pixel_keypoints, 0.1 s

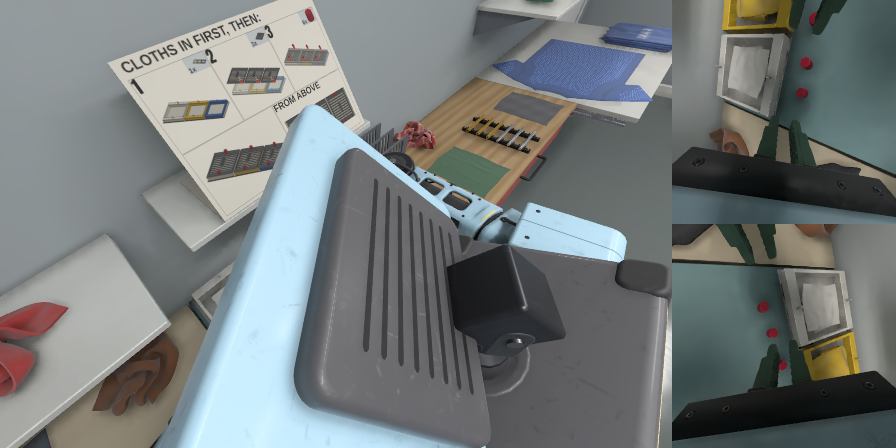R -106 214 736, -49 43 76, -66 -76 0, 16. L -191 290 681, -20 18 96, 65 76 0, 16. Base. Camera 821, -9 -64 -76

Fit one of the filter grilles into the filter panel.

R479606507463630507454614507 L412710500 B500500500
